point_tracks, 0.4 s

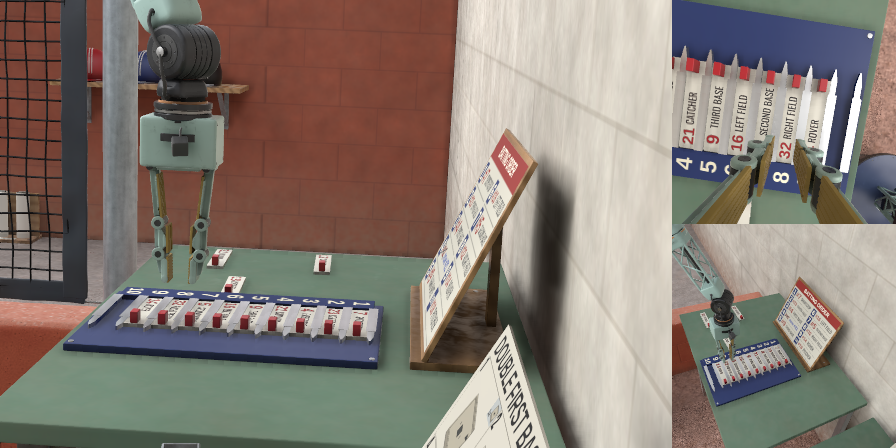R -248 68 1723, -4 98 18, -100 -5 5, 30. Camera 489, 4 -98 -19
0: (180.8, 191.1, 1.701)
1: (195.1, 266.3, 1.721)
2: (164.0, 264.6, 1.724)

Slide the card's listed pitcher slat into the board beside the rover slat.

0: (216.0, 184.8, 1.781)
1: (229.3, 256.4, 1.804)
2: (199.5, 254.9, 1.805)
